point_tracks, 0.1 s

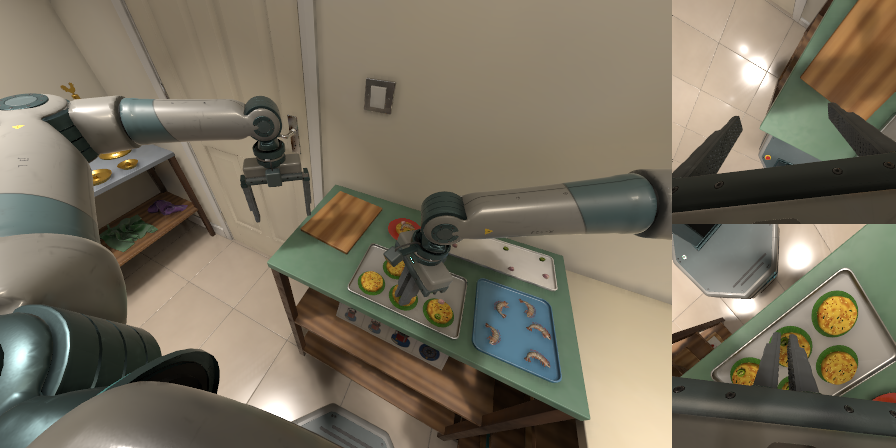R 161 175 582, -7 72 70, -27 -68 68, 11. L -147 -30 669, 0 70 71, 98 -14 13, 128. Base. Camera 579, 0 -70 -71
0: (417.0, 266.1, 0.498)
1: (404.7, 301.2, 0.571)
2: (398.8, 289.7, 0.593)
10: (274.4, 175.9, 0.584)
11: (308.7, 208.8, 0.679)
12: (255.0, 215.8, 0.659)
base: (0.000, 0.000, 0.000)

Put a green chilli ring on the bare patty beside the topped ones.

0: (416.2, 269.0, 0.505)
1: (404.6, 304.0, 0.577)
2: (397.8, 290.7, 0.601)
10: (274.7, 175.9, 0.584)
11: (308.9, 208.8, 0.679)
12: (255.2, 215.8, 0.659)
